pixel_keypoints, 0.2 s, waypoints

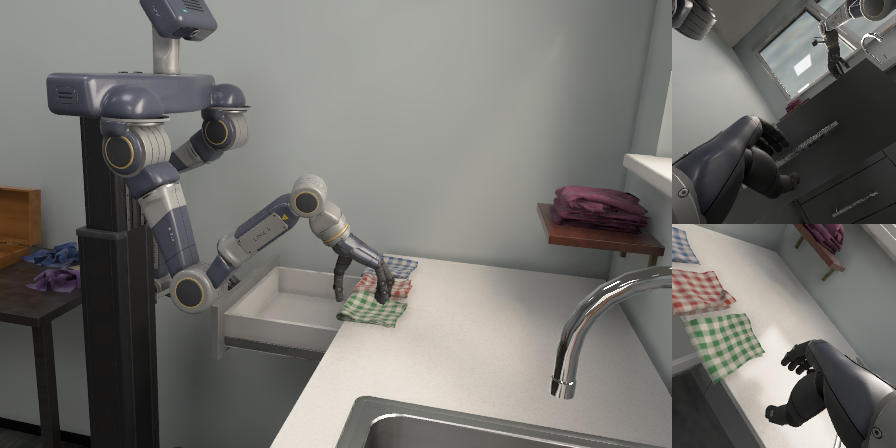R 48 143 1197, -5 96 26, 98 0 19, 65, tips 15 7 124, 21 87 126, 4 86 125, -12 87 122, -28 89 109. L -300 207 1662, 83 54 -12, -48 80 35, 42, tips 15 -19 124, 21 -75 126, 4 -75 125, -12 -75 122, -27 -78 110. Base. Camera 1442, 5 -97 -25

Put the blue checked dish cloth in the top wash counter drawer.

R526519500501605500545603501i500500500m500500500r500500500l500500500 L355572500385618500393597501t500501500i500501500m500500500r500500500l500500500
